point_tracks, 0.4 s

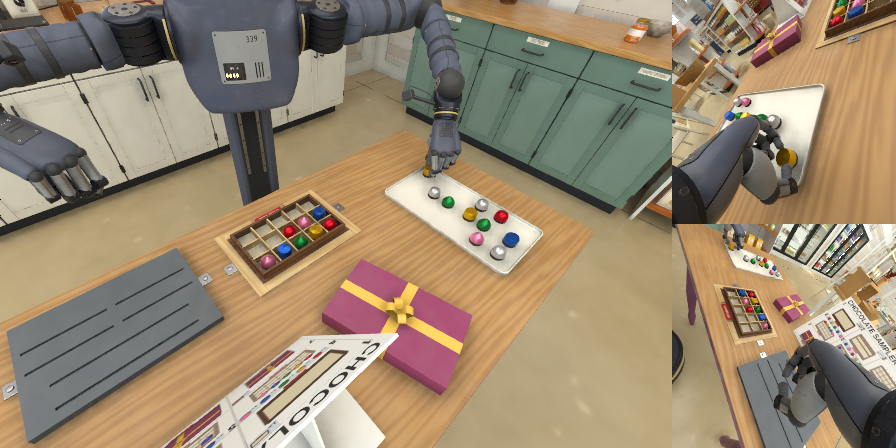R -386 -42 482, -4 69 72, 98 16 -10, 0, tips 17 35 107, 18 58 108, 7 43 74, -10 40 66, -21 39 60. L 256 -144 862, -4 69 72, 7 -72 69, 13, tips 17 -26 107, 17 -66 107, 6 -44 69, -10 -40 61, -21 -40 55. Base. Camera 515, 4 -69 -72
0: (32.3, 124.0, 0.396)
1: (77.2, 194.9, 0.483)
2: (89.3, 197.0, 0.481)
3: (0.017, 0.035, 0.107)
4: (0.018, 0.058, 0.108)
5: (0.007, 0.043, 0.074)
6: (-0.010, 0.040, 0.066)
7: (-0.021, 0.039, 0.060)
10: (441.0, 131.1, 0.775)
11: (427.6, 167.0, 0.874)
12: (429.3, 174.3, 0.850)
13: (0.017, -0.026, 0.107)
14: (0.017, -0.066, 0.107)
15: (0.006, -0.044, 0.069)
16: (-0.010, -0.040, 0.061)
17: (-0.021, -0.040, 0.055)
base: (0.000, 0.000, 0.000)

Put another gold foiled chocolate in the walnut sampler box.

0: (32.3, 124.0, 0.396)
1: (77.1, 194.8, 0.483)
2: (89.4, 197.0, 0.481)
5: (0.006, 0.044, 0.074)
6: (-0.010, 0.040, 0.065)
7: (-0.022, 0.040, 0.059)
10: (441.3, 116.5, 0.736)
11: (427.3, 156.2, 0.833)
12: (428.8, 162.7, 0.813)
13: (0.017, -0.029, 0.106)
14: (0.018, -0.062, 0.106)
15: (0.006, -0.044, 0.067)
16: (-0.010, -0.041, 0.060)
17: (-0.021, -0.041, 0.054)
